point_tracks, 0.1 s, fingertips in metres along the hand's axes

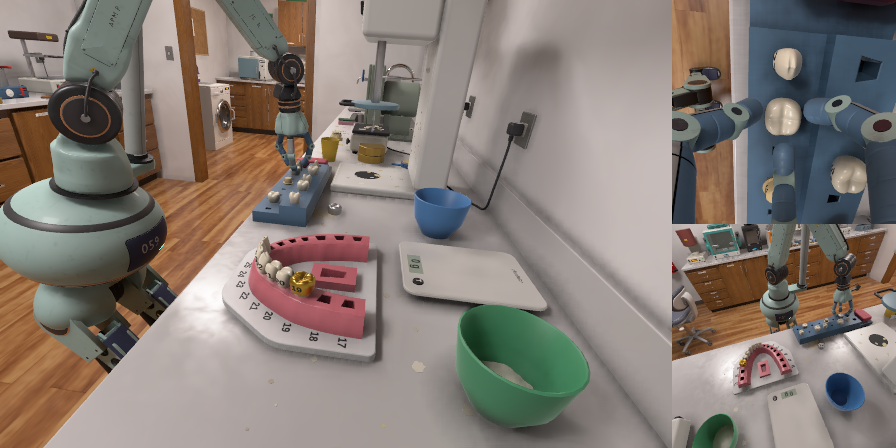R -119 -179 963, 3 84 54, 85 27 -45, 36, tips 0 -26 146, 22 13 147, -22 13 146. Base. Camera 326, 7 -90 -43
0: (290.2, 120.3, 0.898)
1: (286.9, 160.1, 0.976)
2: (302.0, 163.5, 0.951)
3 thumb: (0.000, -0.026, 0.146)
4 index: (0.022, 0.013, 0.147)
5 middle: (-0.022, 0.013, 0.146)
base: (0.000, 0.000, 0.000)

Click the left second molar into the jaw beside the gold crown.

0: (289.9, 124.5, 0.902)
1: (286.6, 163.8, 0.980)
2: (301.7, 167.3, 0.955)
4 index: (0.021, 0.013, 0.147)
5 middle: (-0.023, 0.013, 0.146)
